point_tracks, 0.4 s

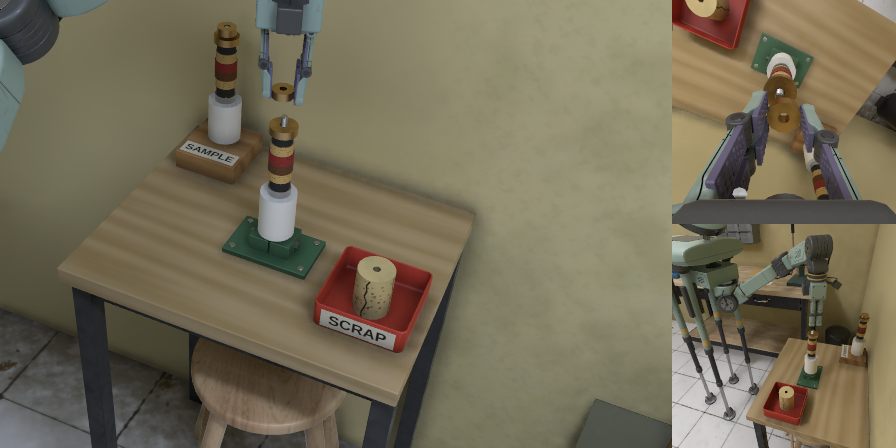R -72 -190 1193, -10 76 64, -99 -5 -10, 30. Camera 920, 10 -76 -64
0: (288.6, 2.4, 1.117)
1: (300.6, 84.9, 1.196)
2: (264.1, 82.4, 1.191)

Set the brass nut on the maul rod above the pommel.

0: (291.7, 17.7, 1.126)
1: (292.6, 97.4, 1.204)
2: (277.9, 97.1, 1.201)
